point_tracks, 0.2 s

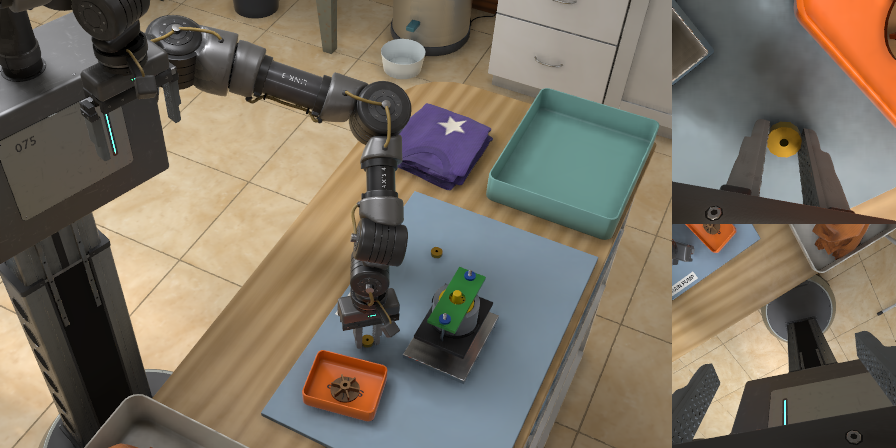R -280 -132 1254, 1 70 72, -73 50 -47, 110. L 62 229 1749, 0 69 72, -97 17 -16, 25. Base. Camera 2281, -1 -70 -72
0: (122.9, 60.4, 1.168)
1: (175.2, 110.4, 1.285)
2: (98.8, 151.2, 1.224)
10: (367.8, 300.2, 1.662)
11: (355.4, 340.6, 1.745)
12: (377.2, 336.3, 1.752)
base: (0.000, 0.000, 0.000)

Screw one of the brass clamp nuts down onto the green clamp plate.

0: (123.4, 60.5, 1.168)
1: (175.6, 110.5, 1.285)
2: (99.2, 151.3, 1.224)
10: (368.0, 296.3, 1.654)
11: (357.1, 337.0, 1.737)
12: (375.9, 332.7, 1.744)
